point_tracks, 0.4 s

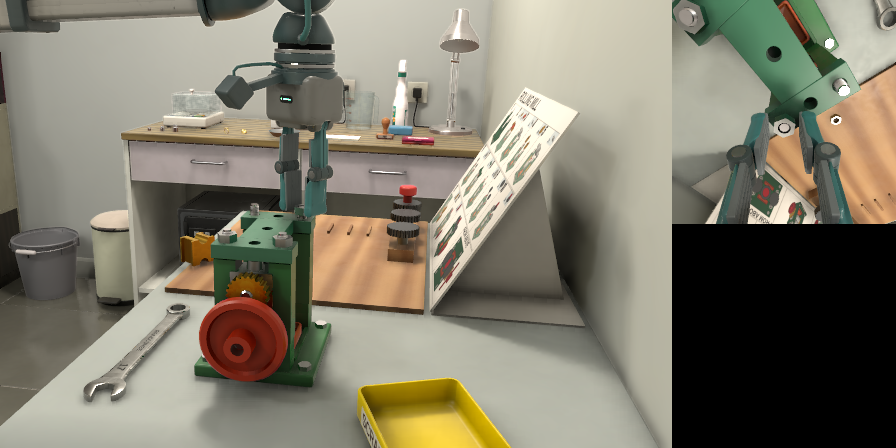R -37 -28 697, -3 96 28, -74 -21 64, 25. Base. Camera 336, 3 -96 -28
0: (303.4, 87.0, 0.663)
1: (316.6, 201.4, 0.682)
2: (287.8, 193.9, 0.711)
base: (0.000, 0.000, 0.000)

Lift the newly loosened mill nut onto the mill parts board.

0: (303.3, 87.2, 0.663)
1: (308.3, 199.5, 0.690)
2: (295.5, 196.2, 0.703)
